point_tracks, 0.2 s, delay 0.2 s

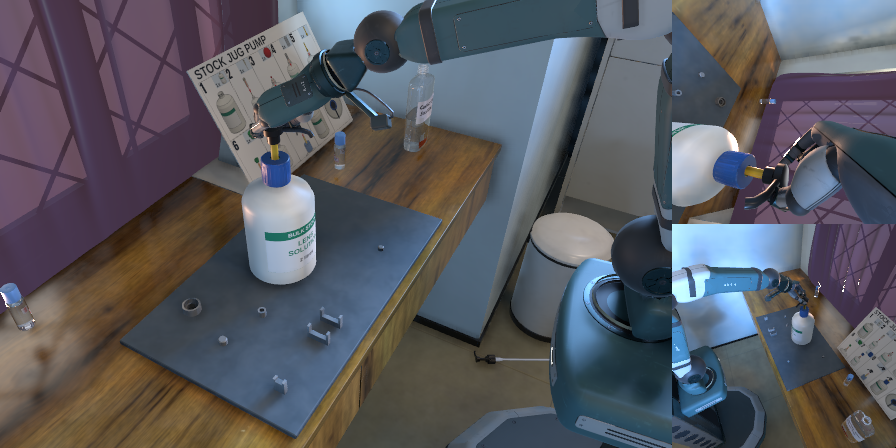R -96 -145 864, -28 20 94, -91 26 -33, 15, tips 11 26 124, 15 68 125, 6 45 62. Base. Camera 721, 0 -78 -63
0: (288.7, 97.0, 0.752)
1: (283.3, 127.0, 0.870)
2: (261.8, 131.6, 0.858)
3: (0.011, 0.026, 0.124)
4: (0.015, 0.068, 0.125)
5: (0.006, 0.045, 0.062)
base: (0.000, 0.000, 0.000)

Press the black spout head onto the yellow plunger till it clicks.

0: (288.5, 104.7, 0.760)
1: (279.3, 134.9, 0.876)
2: (267.3, 137.7, 0.870)
3: (0.019, 0.048, 0.117)
4: (0.018, 0.046, 0.118)
